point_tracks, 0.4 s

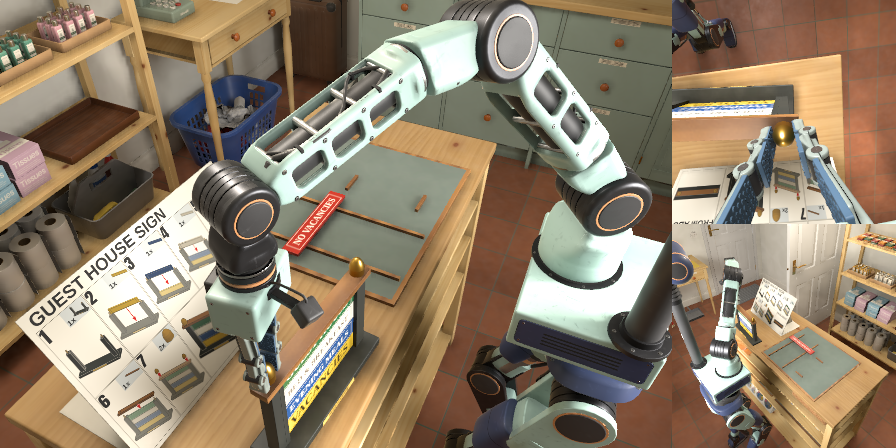R -94 189 743, 2 75 66, -32 63 -71, 24. Base. Camera 860, -1 -75 -66
0: (253.1, 307.4, 0.664)
1: (270.0, 353.7, 0.759)
2: (256.3, 380.9, 0.728)
base: (0.000, 0.000, 0.000)

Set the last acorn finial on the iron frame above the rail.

0: (253.9, 312.6, 0.670)
1: (269.2, 360.8, 0.761)
2: (258.6, 381.9, 0.737)
